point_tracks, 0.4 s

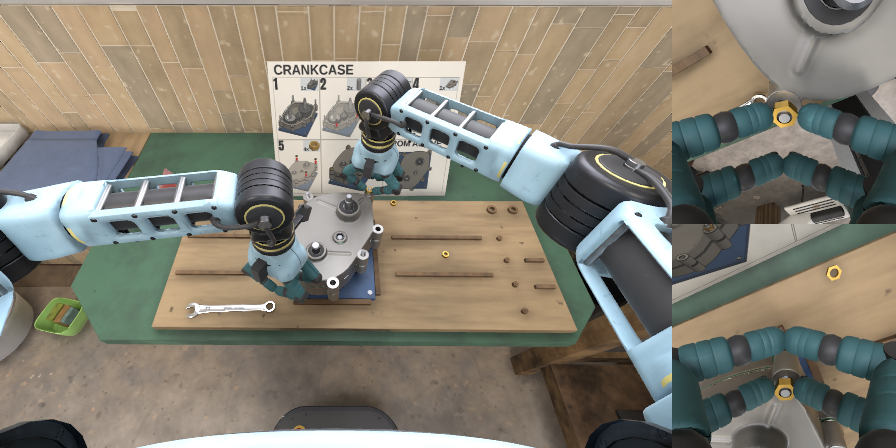R 77 -79 665, 2 50 86, 93 32 -21, 0, tips 19 -6 110, 19 7 110, -19 13 109, -19 -14 109. L -91 106 536, -4 63 78, 89 38 -27, 13, tips 19 15 109, 19 -14 109, -19 -7 109, -19 7 109. Base. Head 0 55. Camera 605, 0 -57 -82
0: (375.9, 146.1, 0.561)
1: (366.4, 184.8, 0.667)
2: (375.2, 187.5, 0.663)
3: (0.019, -0.006, 0.110)
4: (0.019, 0.007, 0.110)
5: (-0.019, 0.013, 0.109)
6: (-0.019, -0.014, 0.109)
10: (274.3, 244.2, 0.443)
11: (290.3, 287.9, 0.532)
12: (274.6, 279.8, 0.541)
13: (0.019, 0.015, 0.109)
14: (0.019, -0.014, 0.109)
15: (-0.019, -0.007, 0.109)
16: (-0.019, 0.007, 0.109)
base: (0.000, 0.000, 0.000)
head: (0.000, 0.961)

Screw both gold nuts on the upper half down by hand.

0: (379.1, 148.2, 0.557)
1: (374.4, 187.0, 0.663)
2: (378.3, 193.7, 0.652)
3: (0.019, -0.002, 0.106)
4: (0.019, 0.001, 0.104)
5: (-0.019, 0.004, 0.105)
6: (-0.019, -0.004, 0.105)
10: (272.0, 240.0, 0.446)
11: (278.3, 281.9, 0.537)
12: (276.6, 271.8, 0.548)
13: (0.019, 0.009, 0.106)
14: (0.019, -0.005, 0.104)
15: (-0.019, -0.001, 0.104)
16: (-0.019, 0.001, 0.105)
head: (0.002, 0.961)
